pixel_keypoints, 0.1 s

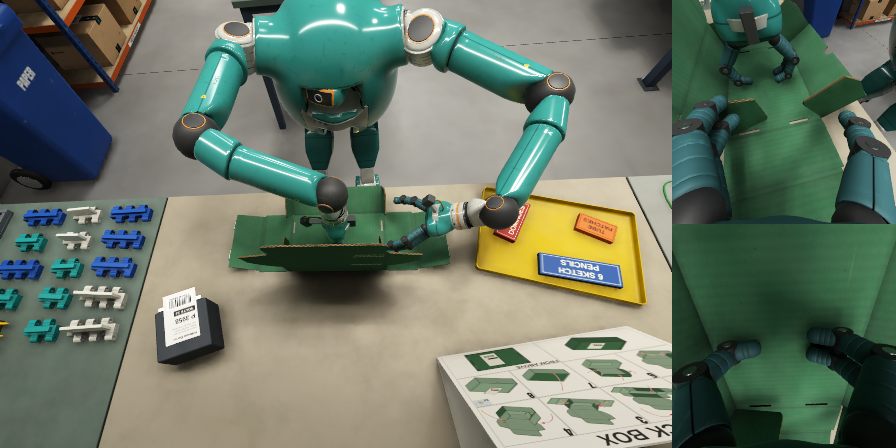R 10 47 857, 9 45 89, 0 -89 45, 44, tips 0 -32 130, 12 30 130, -12 30 131. L 142 -1 791, -79 10 61, 27 -83 49, 119, tips 0 71 146, 12 -69 147, -12 -60 149. Base. Camera 785, -9 -45 -89

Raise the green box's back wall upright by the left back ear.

R499497519503547514503509520t500497502i500507505m500509505 L603494529560468522551534532t500500500i500504502m500504501 B500500500
